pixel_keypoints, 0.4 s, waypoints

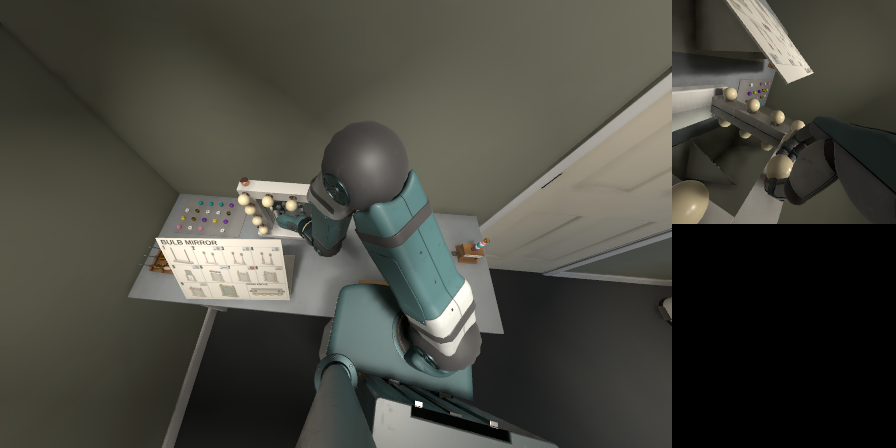R -150 -58 759, -8 -63 77, -99 10 -2, 30, tips 15 24 124, 21 69 125, 3 69 125. Base. Head 12 62. Camera 948, 0 -47 -88

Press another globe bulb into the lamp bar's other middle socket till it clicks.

R452505503460471503451472503t502522494i499486496m501492497 B500500500
